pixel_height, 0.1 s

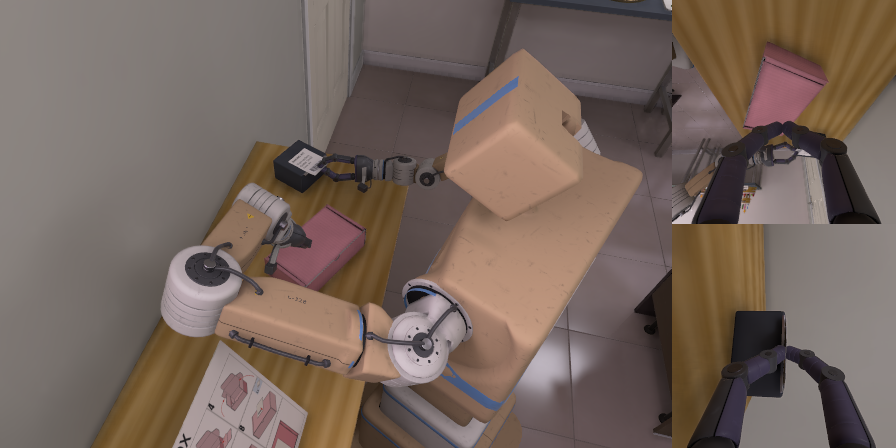R -33 990 1043, -99 6 12, -6 -100 5, 0, tips 0 -4 145, 0 6 146. L -89 869 673, 12 88 46, -97 0 25, 0, tips 0 5 146, 0 -8 146. Base. Camera 1067, 0 77 64, 100 -1 0

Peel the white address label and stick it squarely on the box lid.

R322163089t500530479i500459467 L293239198500498500500t500497499i500503499 B500500500
